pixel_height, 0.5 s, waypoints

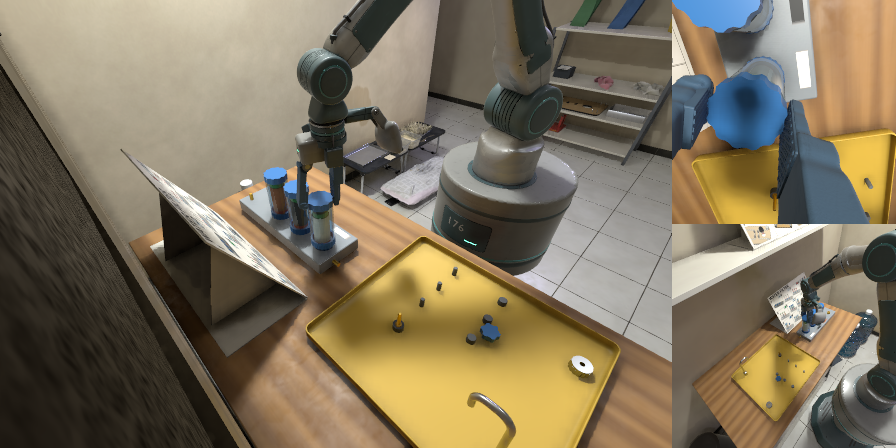R -26 404 580, 0 100 2, 96 -1 28, 55. Base. Camera 569, -3 64 77, 100 4 0

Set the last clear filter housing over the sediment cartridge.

R327205166498632501490 B500500500
